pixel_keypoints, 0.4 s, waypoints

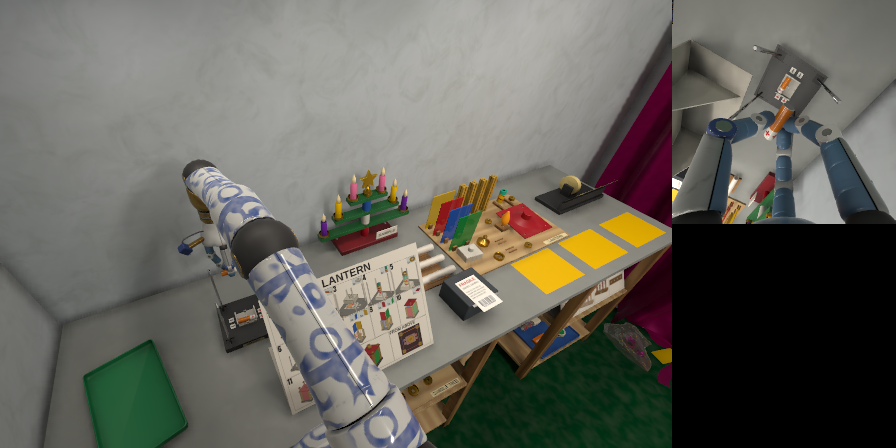R -271 109 846, 7 84 54, -42 -47 78, 10, tips 0 -21 146, 6 5 146, -9 5 146. Base. Camera 858, 0 -76 -65

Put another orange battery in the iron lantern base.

R381504501395565505394558496t500505499i497495498m502498498 B500509500
